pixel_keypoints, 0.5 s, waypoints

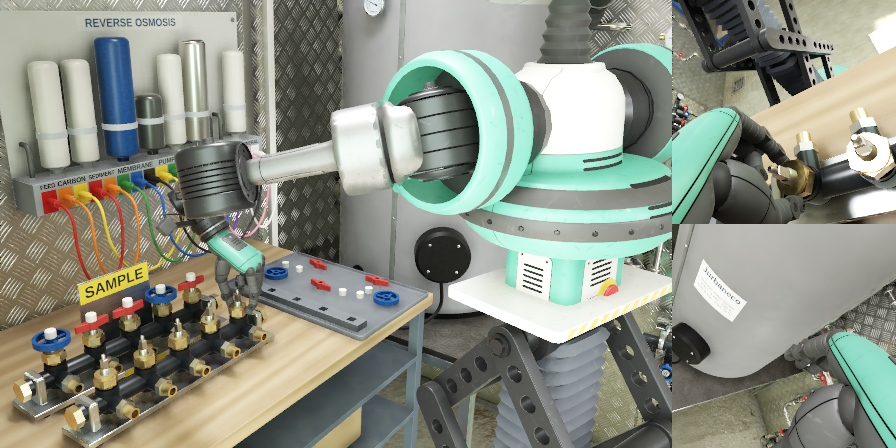R 448 -302 1242, -1 95 31, -13 -31 94, 96, tips 15 -12 123, 21 106 124, 4 106 125, -13 107 122, -28 104 102. L -174 150 1146, -1 95 32, -93 -13 35, 12, tips 13 -27 124, 16 -64 125, 6 -44 68, -10 -40 60, -21 -40 54. Base. Camera 597, 1 -95 -32

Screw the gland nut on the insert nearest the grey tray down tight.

R731177499737276500710269499 L401530499400619499408623499t507464485i506536482m500499495r500499497l500499497 B500500500
